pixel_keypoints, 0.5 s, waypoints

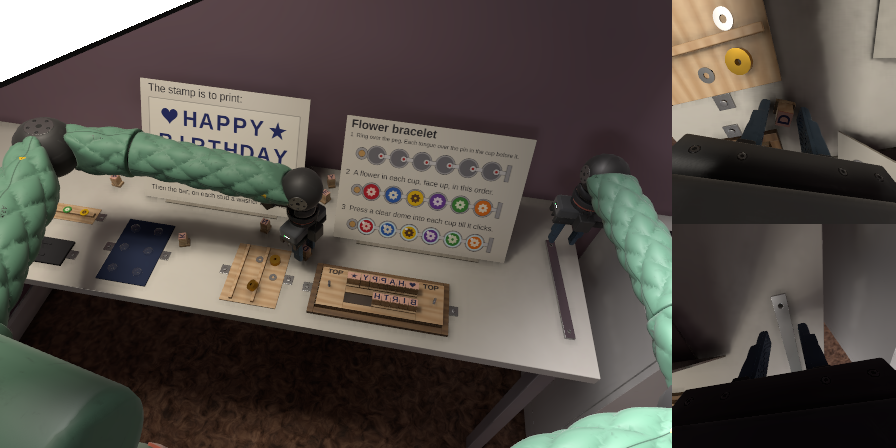R 536 33 1099, -3 63 78, 99 11 -5, 36. L -75 61 1105, -3 63 78, 59 -62 52, 36. Camera 1724, 3 -63 -78

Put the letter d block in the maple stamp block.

R746469499 L466488499470532491466541508
